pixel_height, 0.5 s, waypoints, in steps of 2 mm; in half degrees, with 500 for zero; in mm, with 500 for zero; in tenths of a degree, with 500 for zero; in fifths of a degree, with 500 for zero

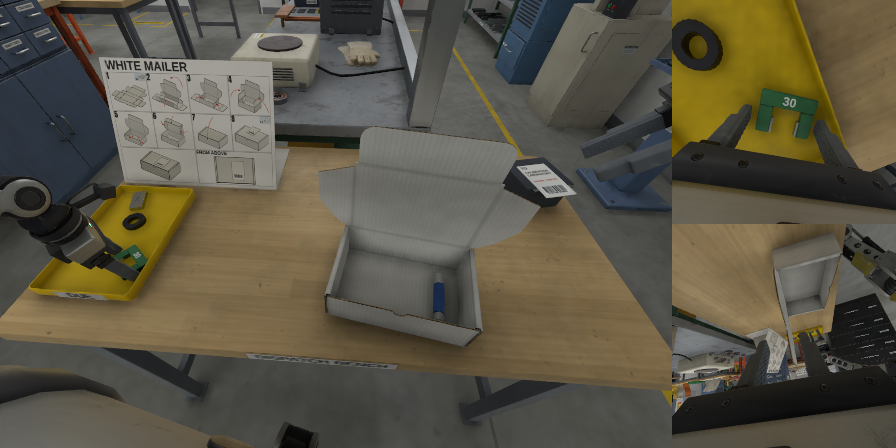R 335 209 293, -69 71 17, -24 0 -97, 41. L -440 479 318, 12 98 13, 74 0 -67, 84. Base. Head 16 49. Camera 1299, 0 75 66, 100 0 0

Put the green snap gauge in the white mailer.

R600157545500500500500 L122260410500500500476 B500500500
